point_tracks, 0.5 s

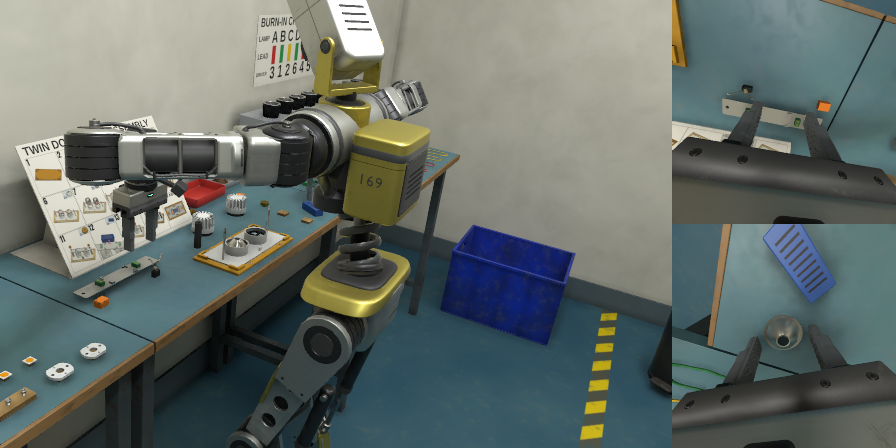R -48 -85 1980, -13 92 38, -98 -5 -21, 62. L -408 33 1325, -13 91 39, -43 30 -85, 54. Base. Camera 713, 13 -91 -38
0: (324.2, 158.8, 1.934)
1: (332.4, 196.3, 1.988)
2: (306.6, 194.8, 1.971)
10: (139.9, 184.8, 1.278)
11: (126.5, 244.6, 1.293)
12: (151.2, 233.1, 1.356)
base: (0.000, 0.000, 0.000)

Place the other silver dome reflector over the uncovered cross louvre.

0: (323.8, 162.4, 1.938)
1: (332.0, 199.8, 1.992)
2: (306.3, 198.3, 1.976)
10: (139.8, 184.9, 1.278)
11: (126.4, 244.7, 1.293)
12: (151.0, 233.2, 1.356)
